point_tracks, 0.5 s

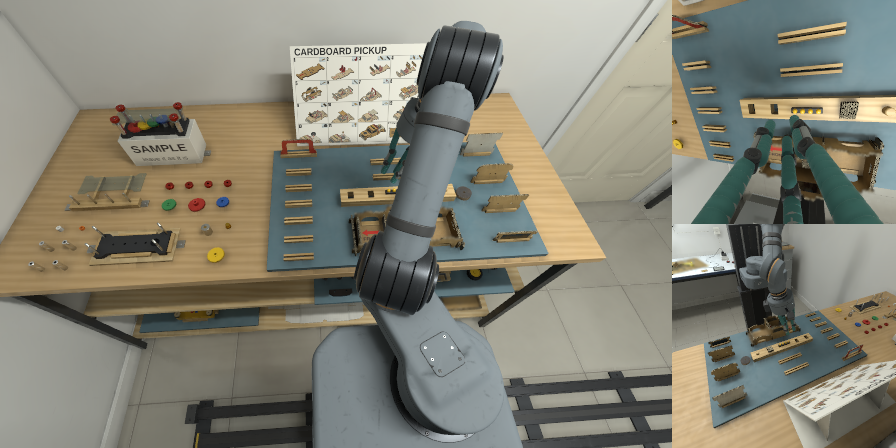R 152 -140 852, -25 54 81, 72 -46 53, 28. Base. Camera 774, 0 -54 -84
0: (411.2, 137.9, 0.755)
1: (385.7, 174.6, 0.840)
2: (396.7, 168.1, 0.865)
base: (0.000, 0.000, 0.000)

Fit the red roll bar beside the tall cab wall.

0: (353.3, 119.4, 0.782)
1: (342.4, 157.2, 0.877)
2: (349.3, 145.8, 0.899)
